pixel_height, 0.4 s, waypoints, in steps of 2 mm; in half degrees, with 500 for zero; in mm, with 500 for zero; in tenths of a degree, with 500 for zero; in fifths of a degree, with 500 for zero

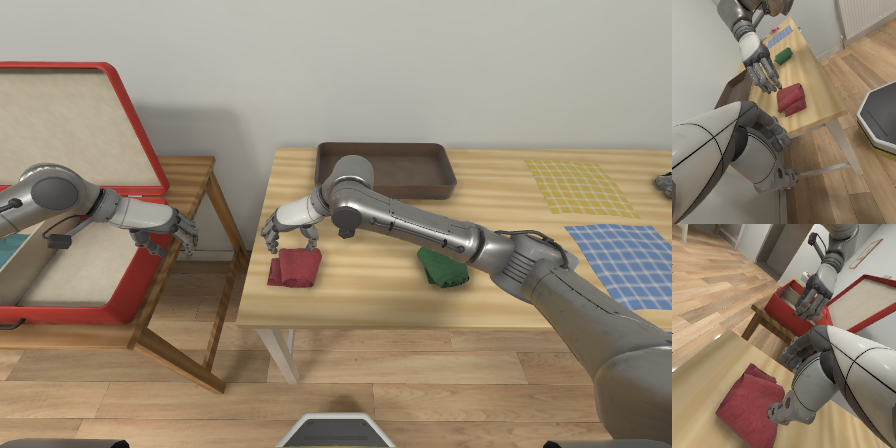R -101 543 382, -12 99 1, -99 -12 0, 64, tips 12 11 134, 25 91 136, 6 91 135, -12 91 131. L -359 528 361, 0 100 0, -96 0 -26, 36, tips 14 -24 135, 25 -77 136, 6 -77 135, -12 -77 131. Base. Head 0 50. Camera 1467, 0 77 64, 100 0 0

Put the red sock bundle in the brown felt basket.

R298246461499505517499t500500500r500500500 L174250469500500500499t500501499i500500500m500500500r500500500 B500500500
